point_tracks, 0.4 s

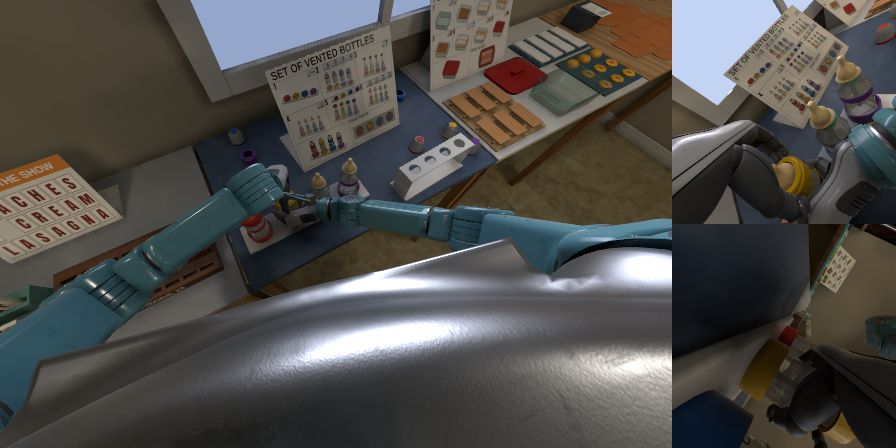R -159 -65 672, -65 -53 54, -74 61 -28, 14, tips 15 28 122, 21 63 124, 5 52 124. L -131 -71 602, 0 42 91, 15 90 -41, 61, tips 15 -9 124, 21 -85 125, 4 -85 125. Base. Camera 646, 0 -42 -91
0: (304.5, 222.6, 0.607)
1: (285.6, 197.5, 0.677)
2: (276.2, 204.4, 0.667)
3: (0.015, 0.028, 0.122)
4: (0.021, 0.063, 0.124)
5: (0.005, 0.052, 0.124)
10: (273.6, 166.7, 0.492)
11: (285.9, 209.4, 0.585)
12: (284.1, 183.2, 0.618)
13: (0.015, -0.009, 0.124)
14: (0.021, -0.085, 0.125)
15: (0.004, -0.085, 0.125)
base: (0.000, 0.000, 0.000)

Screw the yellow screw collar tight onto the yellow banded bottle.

0: (304.5, 222.6, 0.607)
1: (283.7, 199.0, 0.675)
2: (278.2, 203.0, 0.670)
3: (0.016, 0.049, 0.116)
4: (0.021, 0.052, 0.121)
5: (0.005, 0.047, 0.122)
10: (273.8, 166.9, 0.493)
11: (285.7, 207.9, 0.587)
12: (284.3, 184.9, 0.616)
13: (0.015, -0.012, 0.124)
14: (0.021, -0.078, 0.125)
15: (0.004, -0.078, 0.125)
